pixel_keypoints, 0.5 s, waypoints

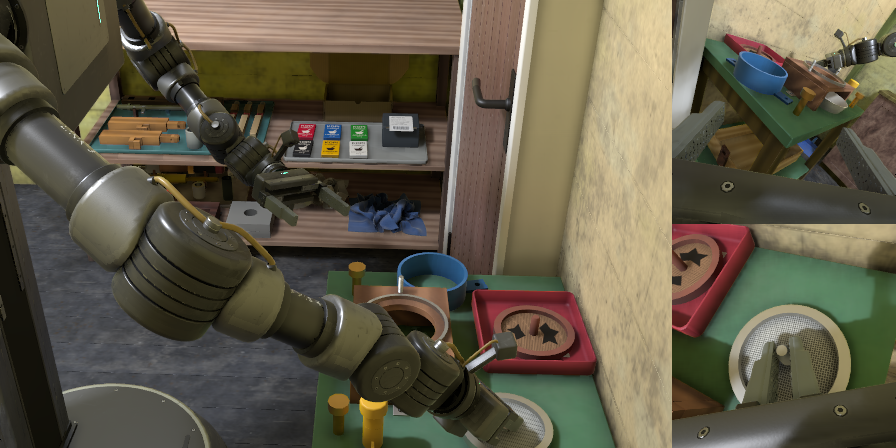R 221 249 1059, 63 39 67, 51 45 -73, 13. L -31 -19 1426, 63 48 -60, -74 15 -66, 110. Camera 793, 0 -85 -52

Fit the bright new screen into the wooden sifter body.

R621727487666757483676771491
